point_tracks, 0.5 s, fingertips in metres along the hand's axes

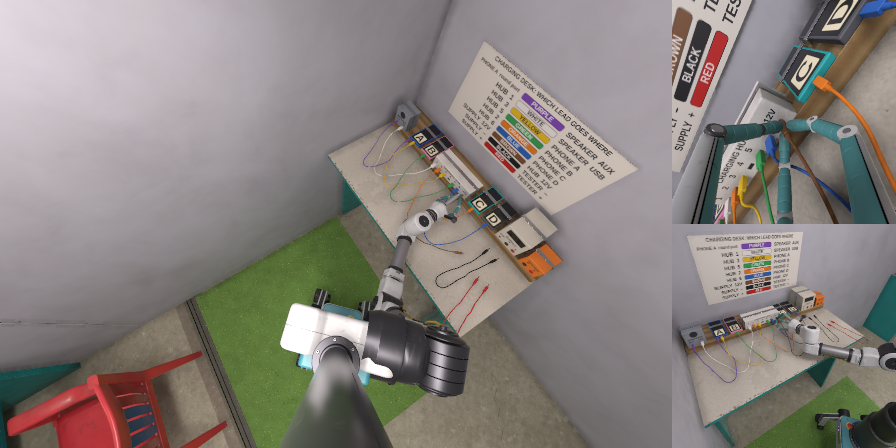R 550 -119 1206, 77 -41 48, -24 51 83, 5, tips 0 -7 198, 8 5 199, -8 6 199. Base. Camera 1142, 0 -36 -93
0: (442.3, 206.7, 1.148)
1: (459.7, 194.8, 1.195)
2: (456.2, 198.1, 1.216)
3 thumb: (0.000, -0.007, 0.198)
4 index: (0.008, 0.005, 0.199)
5 middle: (-0.008, 0.006, 0.199)
base: (0.000, 0.000, 0.000)

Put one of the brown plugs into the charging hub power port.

0: (443.7, 205.7, 1.149)
1: (462.0, 193.2, 1.191)
2: (456.8, 198.1, 1.222)
3 thumb: (0.000, 0.009, 0.192)
4 index: (-0.014, -0.008, 0.189)
5 middle: (0.016, -0.009, 0.188)
